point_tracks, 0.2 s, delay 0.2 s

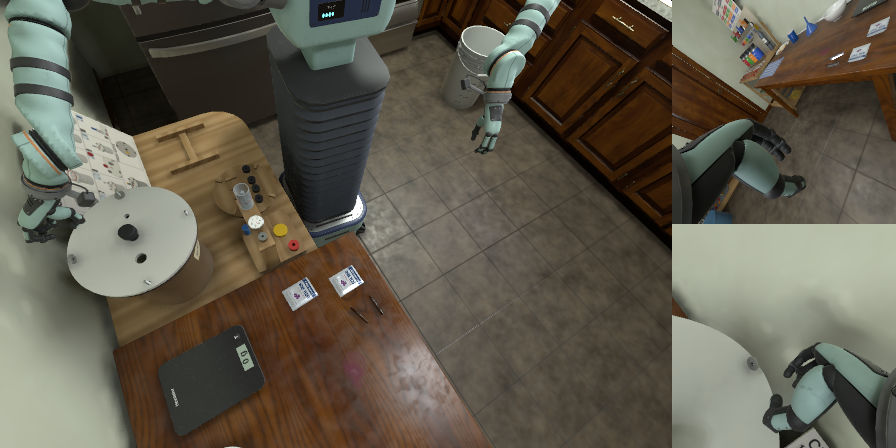R -557 18 622, -8 44 89, -78 53 -33, 16, tips 14 19 91, 14 59 92, 5 36 58. L 402 -230 864, -7 43 90, -13 -90 42, 32, tips 13 -17 104, 17 -61 105, 3 -62 105. Base. Camera 868, 7 -44 -90
0: (13.4, 202.2, 0.515)
1: (73.5, 226.9, 0.628)
2: (54.6, 236.5, 0.616)
3: (0.014, 0.019, 0.091)
4: (0.014, 0.059, 0.092)
5: (0.005, 0.036, 0.058)
10: (499.2, 110.4, 0.757)
11: (472.6, 135.5, 0.875)
12: (478.5, 149.9, 0.853)
13: (0.013, -0.017, 0.104)
14: (0.017, -0.061, 0.105)
15: (0.003, -0.062, 0.105)
base: (0.000, 0.000, 0.000)

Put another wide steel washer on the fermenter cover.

0: (27.2, 147.5, 0.545)
1: (83.0, 179.5, 0.659)
2: (64.2, 189.3, 0.645)
3: (0.014, 0.017, 0.090)
4: (0.014, 0.061, 0.092)
5: (0.005, 0.036, 0.062)
10: (499.2, 110.2, 0.757)
11: (472.6, 135.4, 0.876)
12: (478.6, 149.9, 0.854)
13: (0.013, -0.016, 0.104)
base: (0.000, 0.000, 0.001)
